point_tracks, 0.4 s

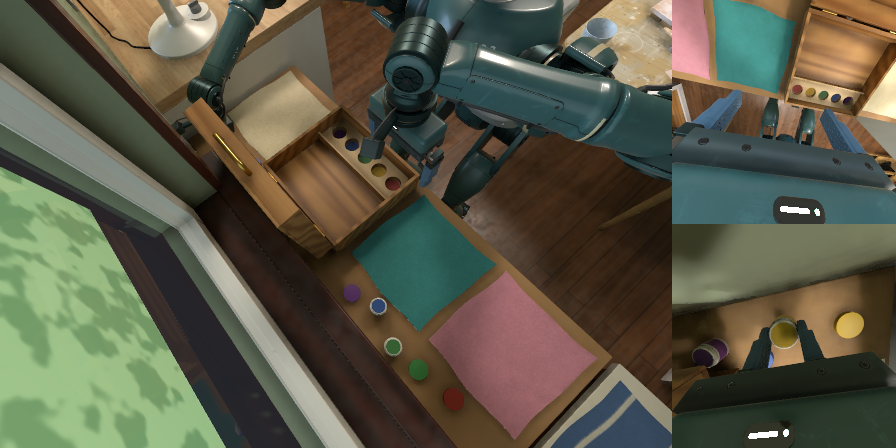R -320 -195 935, -10 48 87, -64 -70 31, 36. L 110 -115 565, 10 34 93, -63 -70 33, 110. Base. Camera 829, -10 -34 -93
0: (212.6, 122.3, 0.831)
1: (227.3, 160.5, 0.926)
2: (216.6, 147.9, 0.944)
10: (406.4, 108.7, 0.453)
11: (373.8, 132.2, 0.586)
12: (427.0, 180.6, 0.544)
base: (0.000, 0.000, 0.000)

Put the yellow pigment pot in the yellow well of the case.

0: (220.9, 105.5, 0.797)
1: (235.3, 145.8, 0.894)
2: (225.2, 135.9, 0.908)
10: (406.4, 108.8, 0.453)
11: (373.8, 132.3, 0.586)
12: (427.0, 180.7, 0.544)
